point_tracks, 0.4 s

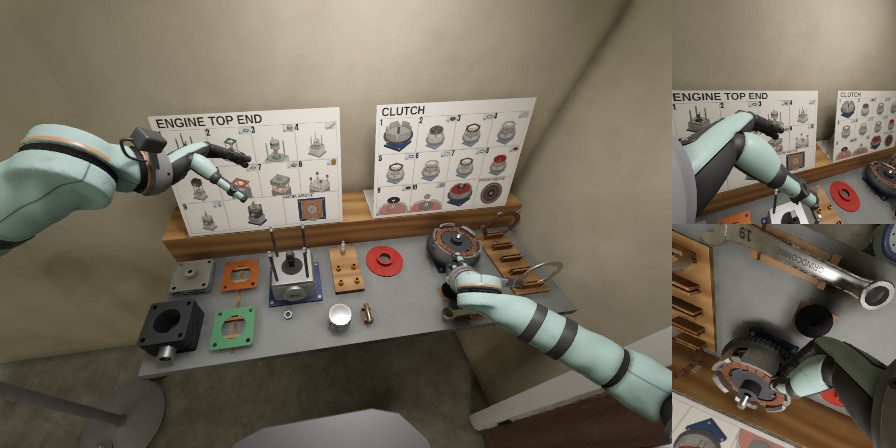R 317 87 678, 26 -66 71, -13 70 70, 0, tips 13 33 105, 14 45 106, 6 38 53. L -155 -79 427, 76 32 57, 18 73 -66, 81, tips 13 10 103, 18 -89 104, 3 -89 105. Base. Camera 1446, 1 -70 -71
0: (458.4, 294.8, 0.594)
1: (456.5, 253.6, 0.671)
2: (453.1, 258.2, 0.685)
3: (0.013, 0.033, 0.105)
4: (0.014, 0.045, 0.106)
5: (0.006, 0.038, 0.053)
10: (159.3, 139.4, 0.359)
11: (240.0, 195.9, 0.394)
12: (243.5, 158.7, 0.460)
13: (0.013, 0.010, 0.103)
14: (0.018, -0.089, 0.104)
15: (0.003, -0.089, 0.105)
base: (0.000, 0.000, 0.000)

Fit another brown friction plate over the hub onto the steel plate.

0: (458.6, 294.1, 0.592)
1: (456.7, 252.7, 0.669)
2: (453.1, 257.5, 0.683)
3: (0.013, 0.029, 0.105)
4: (0.013, 0.050, 0.106)
10: (159.4, 139.4, 0.359)
11: (240.1, 195.9, 0.394)
12: (243.6, 158.7, 0.460)
